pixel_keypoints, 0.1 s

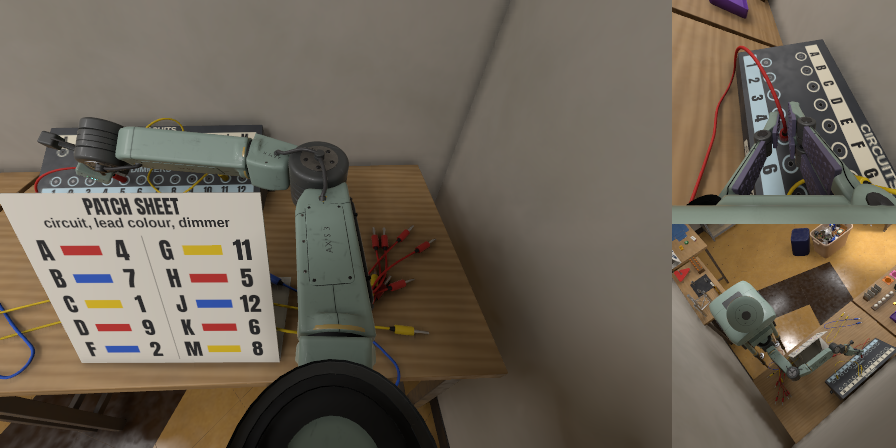R -558 -130 607, -70 0 72, 21 -95 21, 10. Base. Head -2 47. Camera 1313, 0 -68 -73

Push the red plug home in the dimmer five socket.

R273407526266431521273410523 B500500500
